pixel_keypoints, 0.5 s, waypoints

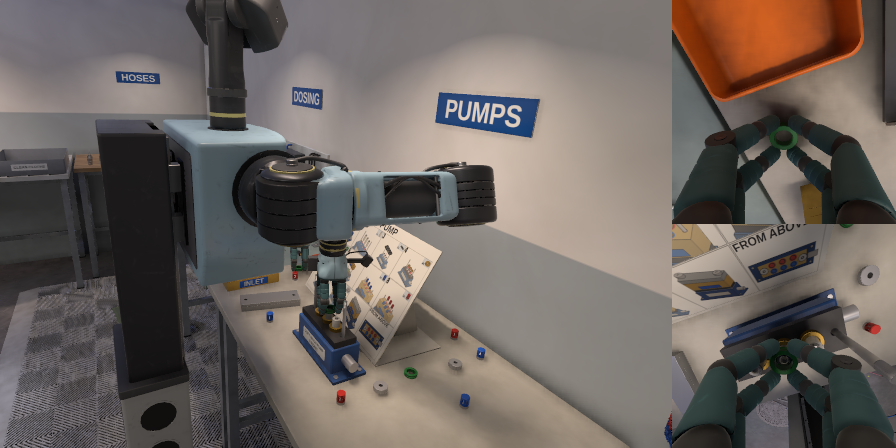R -15 187 943, -5 94 32, 16 33 -93, 7, tips 19 -12 131, 19 11 131, -19 11 130, -19 -12 130. L -125 140 1389, -6 95 32, 16 33 -93, 7, tips 19 12 130, 19 -12 130, -19 -11 130, -19 11 130. Base. Camera 1410, 5 -94 -32

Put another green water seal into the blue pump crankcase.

R495549499492617495494624502t500501500i500499500m500499500r500501500 L463501494462552498462549491t500499500i500502500m500500500r500499500 B500500500
